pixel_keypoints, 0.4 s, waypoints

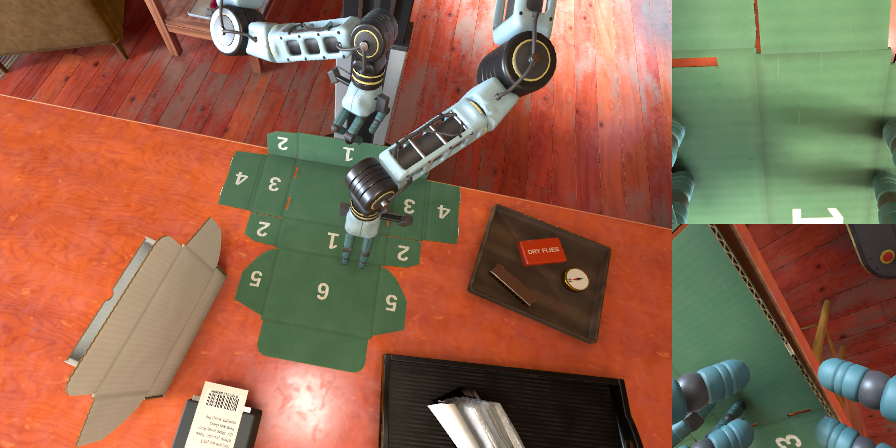R 49 -192 788, -7 59 80, 63 -59 49, 32, tips 19 -24 109, 19 24 109, -19 24 110, -19 -24 109. L 53 22 784, -2 39 92, -21 90 -38, 112, tips 18 66 131, 19 -67 131, -19 -66 131, -19 67 131. Base. Camera 744, 2 -39 -92

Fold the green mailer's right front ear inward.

R492290486482355520509353486t500500500i500500500m500500500r500500500 L528483519517554520528480514t500496502i500509504m500508503r500491503
